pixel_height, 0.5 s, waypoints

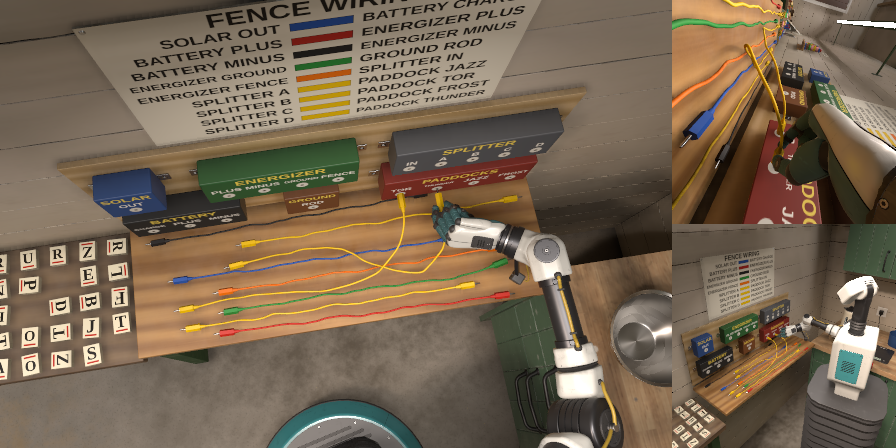R 218 1191 369, -42 39 82, -91 -17 -39, 2, tips 15 36 123, 16 60 125, 7 45 63, -10 43 56, -22 42 51. Base. Camera 1293, 0 96 27, 100 0 0

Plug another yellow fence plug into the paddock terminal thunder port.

R441204103500500500498t501510497i501490498m500500500r500500499l500500501 B500500500
